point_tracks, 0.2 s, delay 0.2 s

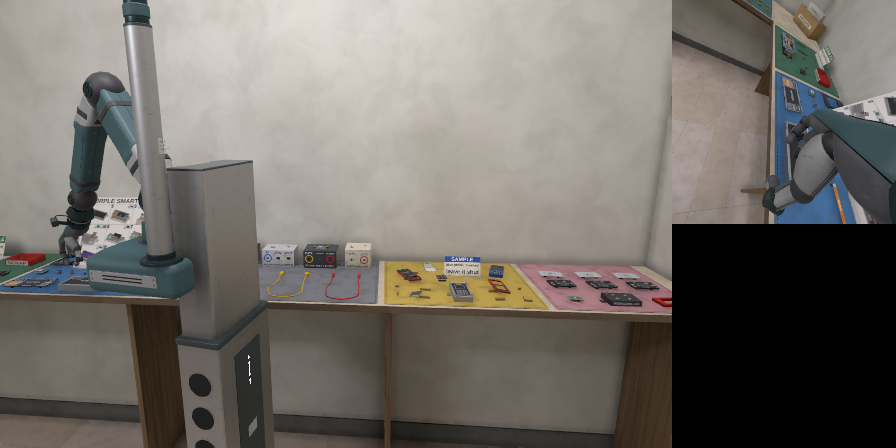R -848 131 1426, 10 99 8, -78 3 63, 36, tips 16 12 112, 16 82 113, 6 43 74. Base. Camera 1405, -1 -98 -22
0: (65.8, 226.8, 1.416)
1: (75.0, 264.1, 1.409)
2: (67.8, 263.5, 1.444)
3: (0.016, 0.012, 0.112)
4: (0.016, 0.082, 0.113)
5: (0.006, 0.043, 0.074)
base: (0.000, 0.000, 0.000)

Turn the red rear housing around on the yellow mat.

0: (66.1, 226.8, 1.417)
1: (75.3, 264.0, 1.409)
2: (68.2, 263.5, 1.444)
3: (0.015, 0.011, 0.112)
base: (0.000, 0.000, -0.124)
